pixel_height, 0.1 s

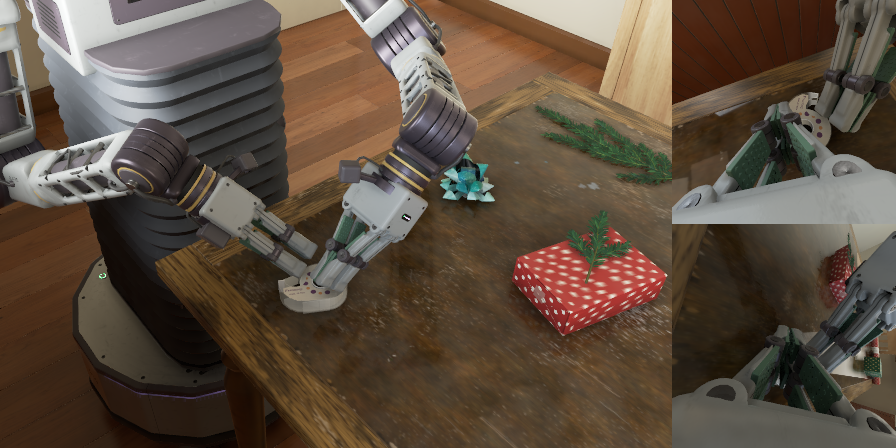R -52 623 665, 77 63 -10, 40 -60 -69, 2. L -3 611 615, -57 71 -42, -60 0 80, 0. Camera 662, 0 65 76, 100 0 0

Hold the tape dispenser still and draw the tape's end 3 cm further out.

R296255038500500500498 L331277045500500500501
